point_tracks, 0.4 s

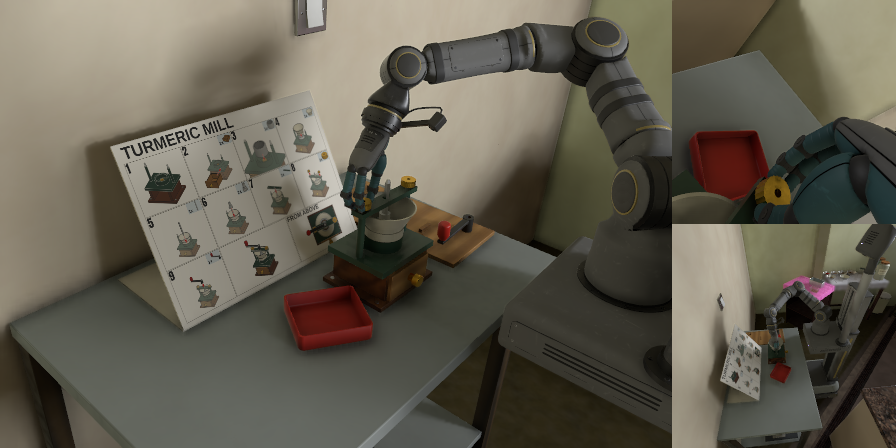R 45 -36 982, -4 86 51, -60 39 -70, 18, tips 13 24 104, 19 55 105, 4 55 104. Base. Camera 640, 5 -86 -50
0: (368.1, 130.1, 0.921)
1: (369.8, 196.3, 0.995)
2: (356.3, 204.9, 0.969)
3: (0.013, 0.024, 0.104)
4: (0.019, 0.055, 0.105)
5: (0.004, 0.055, 0.104)
base: (0.000, 0.000, 0.000)

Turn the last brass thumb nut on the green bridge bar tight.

0: (368.4, 130.3, 0.922)
1: (370.3, 201.5, 0.981)
2: (355.9, 200.6, 0.982)
3: (0.014, 0.042, 0.098)
4: (0.017, 0.043, 0.101)
5: (0.003, 0.052, 0.103)
